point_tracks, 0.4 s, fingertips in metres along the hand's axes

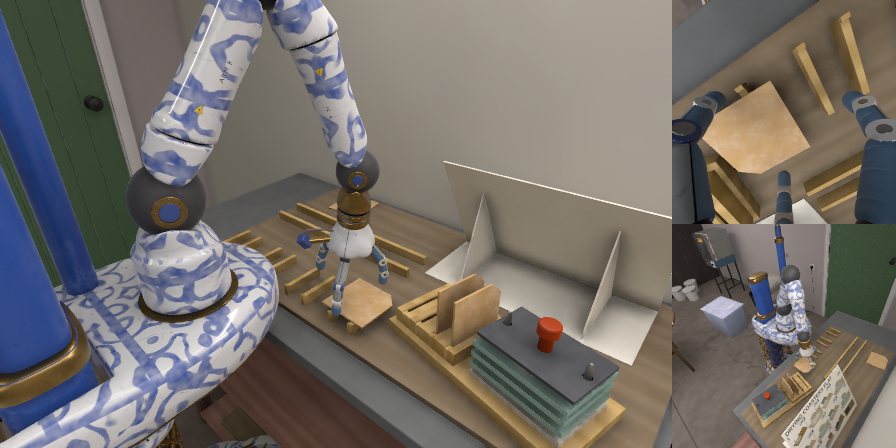R 22 118 871, -6 83 56, 27 -52 81, 137, tips 0 -76 147, 66 38 146, -66 38 147. Base. Camera 1360, -4 -88 -47
0: (350.5, 233.1, 0.804)
1: (335.2, 308.3, 0.808)
2: (355.0, 258.7, 0.934)
3 thumb: (0.000, -0.076, 0.147)
4 index: (0.066, 0.038, 0.146)
5 middle: (-0.066, 0.038, 0.147)
base: (0.000, 0.000, 0.000)

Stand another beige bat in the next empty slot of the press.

0: (350.7, 236.9, 0.808)
1: (335.1, 311.6, 0.812)
2: (355.1, 261.7, 0.938)
5 middle: (-0.066, 0.038, 0.146)
